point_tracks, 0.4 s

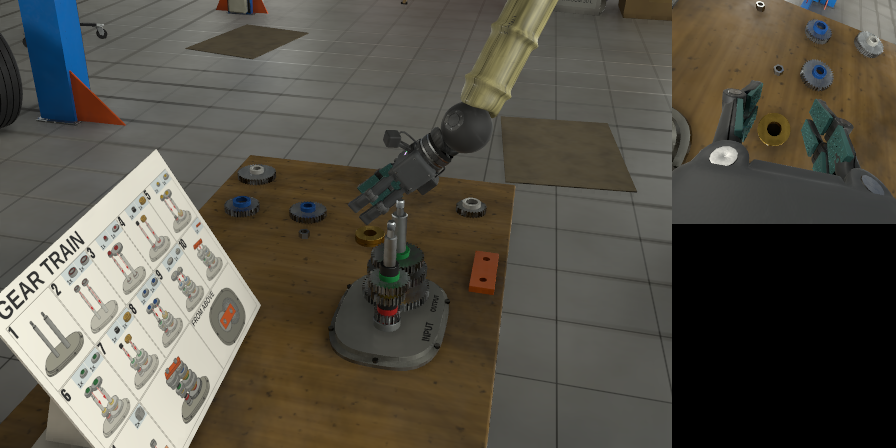R 59 -42 1342, -70 52 48, 25 -45 86, 63. Base. Camera 688, 1 -88 -48
0: (416.2, 163.4, 1.284)
1: (362.1, 210.0, 1.306)
2: (371.5, 190.6, 1.378)
base: (0.000, 0.000, 0.000)

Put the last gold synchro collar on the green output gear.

0: (415.7, 173.8, 1.292)
1: (361.1, 221.1, 1.310)
2: (372.2, 198.8, 1.390)
